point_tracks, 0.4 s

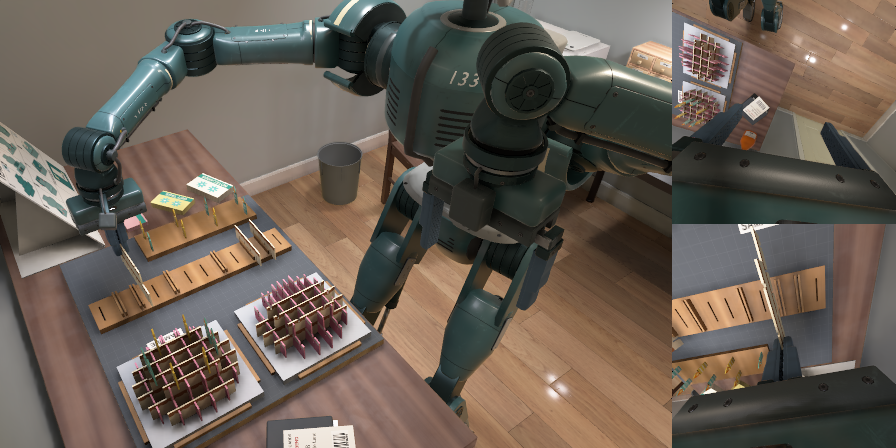R -384 40 967, -5 73 68, -80 37 -46, 2. L 144 41 560, 0 77 64, 69 47 -56, 110. Base. Camera 771, 0 -77 -64
0: (102.8, 193.6, 0.886)
1: (125.2, 243.1, 0.973)
2: (113.0, 248.0, 0.962)
10: (497.9, 165.5, 0.483)
11: (531.2, 297.3, 0.523)
12: (425.7, 233.0, 0.596)
base: (0.000, 0.000, 0.000)

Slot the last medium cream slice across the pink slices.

0: (125.4, 185.0, 0.857)
1: (143.8, 236.8, 0.944)
2: (134.4, 243.0, 0.931)
